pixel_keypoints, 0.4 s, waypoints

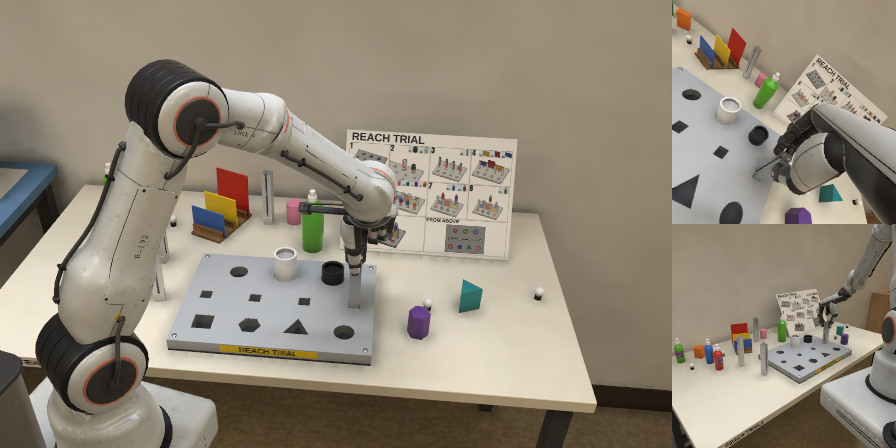R 40 77 1372, -2 82 57, 8 -57 82, 17, tips 21 45 177, 33 84 179, 9 84 178, -14 61 80, -31 60 72. Base. Camera 1736, 2 -83 -56

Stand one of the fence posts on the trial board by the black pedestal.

R520483501518563499519544502t500499500i500501500m500501500r500500500l500500500 B500500500
